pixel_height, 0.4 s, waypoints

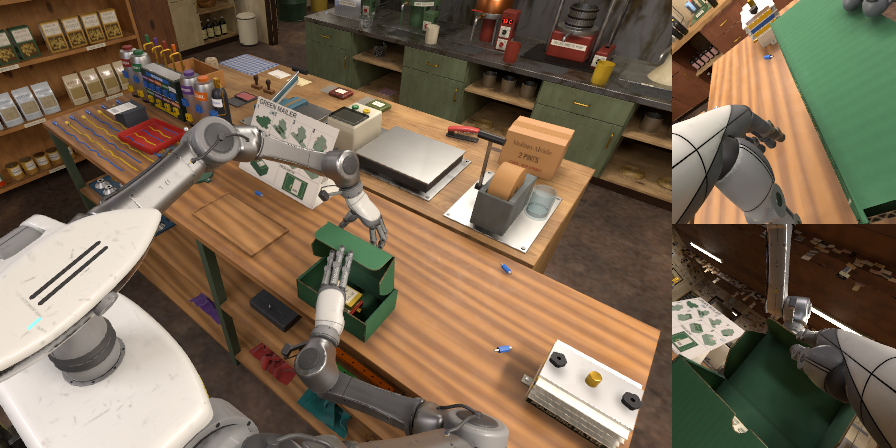R 8 811 676, 29 54 79, 4 -83 55, 38, tips 30 105 101, 29 152 109, 5 165 110, -19 155 106. L 67 798 861, -17 98 12, -86 -21 47, 104, tips 9 10 133, 25 -112 135, 7 -112 135, -12 -113 132. Base. Camera 935, 0 65 76, 100 0 0

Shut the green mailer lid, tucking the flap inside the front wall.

R334297110500500501501t500499501i500503495m500500501r500499501 L356244127504491514499t500500500i500499500m500500500r500501500 B500500500
